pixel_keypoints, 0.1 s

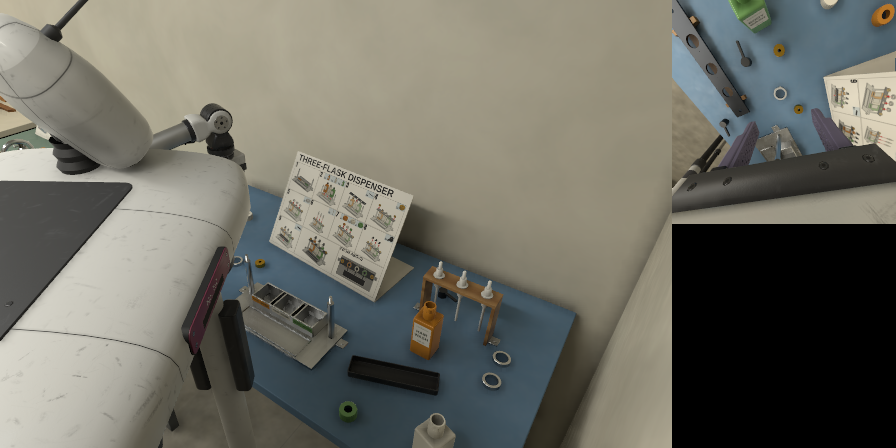R -298 -76 1257, 1 84 55, 75 -37 55, 74. Base. Camera 852, -1 -83 -56

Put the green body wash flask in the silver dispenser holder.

R374397531366463529394445531
